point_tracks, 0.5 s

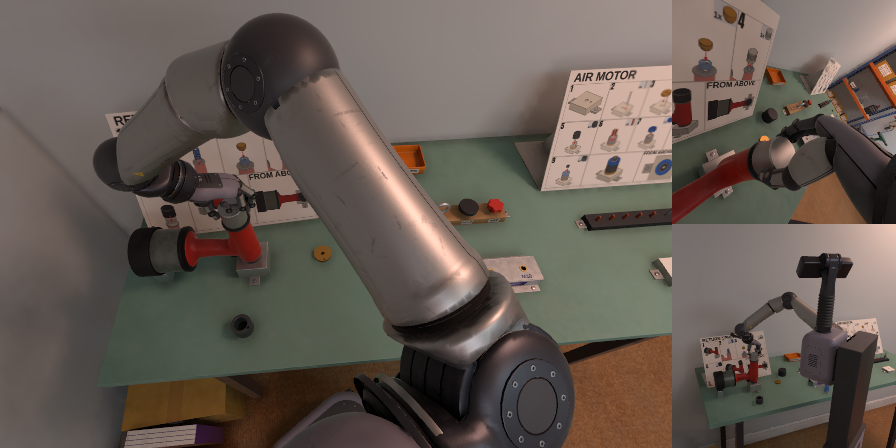R -193 -27 609, 0 55 84, 90 -37 24, 42, tips 13 12 105, 20 65 105, 5 67 106, -8 34 55. Base. Head -37 57. Camera 715, 0 -55 -84
0: (209.3, 162.6, 0.509)
1: (213.7, 214.3, 0.602)
2: (246.4, 202.3, 0.616)
3: (0.013, 0.012, 0.105)
4: (0.020, 0.065, 0.105)
5: (0.005, 0.067, 0.106)
6: (-0.008, 0.034, 0.055)
base: (0.000, 0.000, 0.000)
head: (-0.648, 0.990)

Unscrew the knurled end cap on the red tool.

0: (209.1, 162.1, 0.508)
1: (227.6, 217.4, 0.597)
2: (232.0, 198.6, 0.620)
3: (0.015, 0.044, 0.095)
4: (0.019, 0.049, 0.102)
5: (0.005, 0.050, 0.101)
6: (-0.008, 0.034, 0.052)
head: (-0.646, 0.989)
